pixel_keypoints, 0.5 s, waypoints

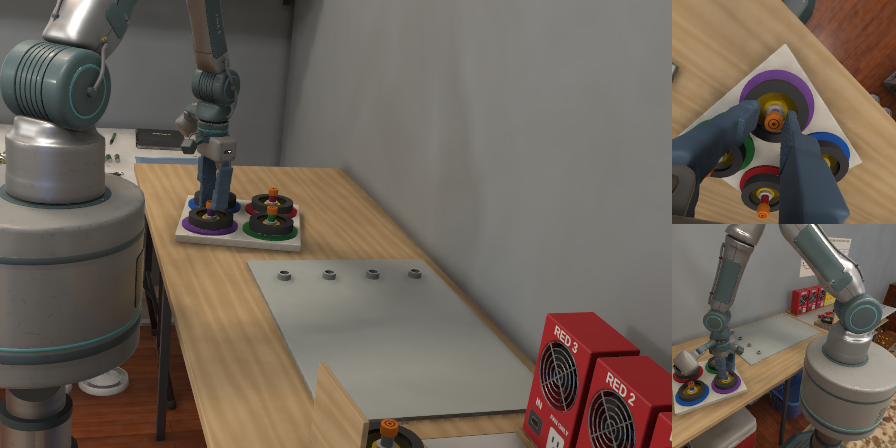R -270 -49 1848, -11 93 34, -63 -33 70, 31. Base. Camera 676, 11 -94 -33

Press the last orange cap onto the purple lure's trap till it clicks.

R376367496380454496367444496 B501499500
